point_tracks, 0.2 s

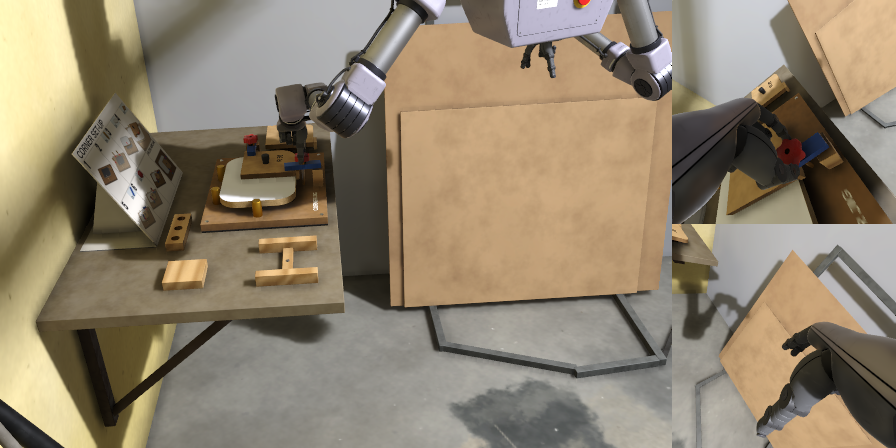R 604 -461 2093, 5 86 50, -45 -43 78, 96, tips 15 -12 123, 26 105 124, 5 106 126, -11 40 66, -27 38 59. L -97 -188 1920, 4 87 50, 7 50 -87, 19, tips 15 -22 124, 22 -69 126, 5 -45 63, -12 -43 56, -28 -40 51. Base. Camera 876, -5 -87 -50
0: (541.7, 27.5, 2.032)
1: (551.5, 73.1, 2.047)
2: (525.0, 63.1, 2.138)
3: (0.015, -0.012, 0.123)
4: (0.026, 0.105, 0.124)
5: (0.005, 0.106, 0.126)
6: (-0.011, 0.040, 0.066)
7: (-0.027, 0.038, 0.059)
10: (296.4, 112.8, 1.860)
11: (299.7, 157.3, 1.903)
12: (299.3, 151.3, 1.937)
13: (0.015, -0.022, 0.124)
14: (0.022, -0.069, 0.126)
15: (0.005, -0.045, 0.063)
16: (-0.012, -0.043, 0.056)
17: (-0.028, -0.040, 0.051)
base: (0.000, 0.000, 0.000)

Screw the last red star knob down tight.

0: (541.7, 27.5, 2.033)
1: (551.5, 73.0, 2.047)
2: (525.0, 63.1, 2.138)
3: (0.016, -0.012, 0.123)
4: (0.026, 0.105, 0.125)
5: (0.005, 0.105, 0.126)
10: (295.9, 112.7, 1.861)
11: (298.1, 156.0, 1.910)
12: (300.4, 152.4, 1.931)
13: (0.018, -0.050, 0.115)
14: (0.020, -0.043, 0.116)
